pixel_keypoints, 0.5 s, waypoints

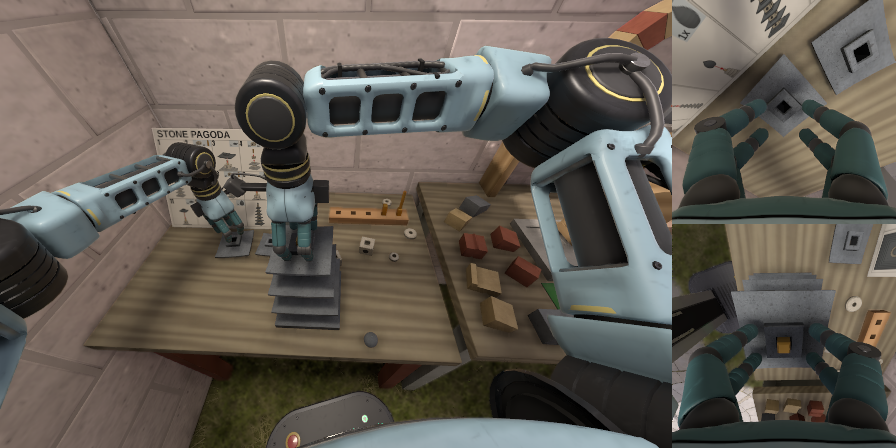R -63 25 396, 0 67 74, 4 -74 67, 52, tips 18 -35 131, 19 34 131, -19 34 131, -19 -34 131. L -302 17 631, 0 68 73, 77 47 -44, 36, tips 19 26 131, 19 -26 131, -19 -26 131, -19 26 131. Base. Camera 1253, 0 -68 -73

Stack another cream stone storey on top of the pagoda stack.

R468366412475490438478452428t500505500i500495500m500495500r500505501 L375459500399516497386499503t500500500r500500500 B500500500
